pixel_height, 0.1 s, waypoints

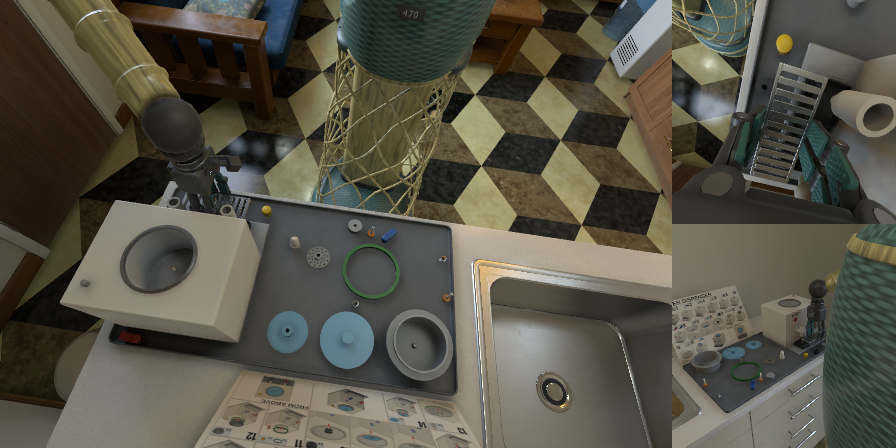R -237 626 378, 0 100 0, -14 0 -99, 53. Base. Camera 708, 5 88 46, 100 -6 0

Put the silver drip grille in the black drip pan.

R207216077488499501491 B500500500
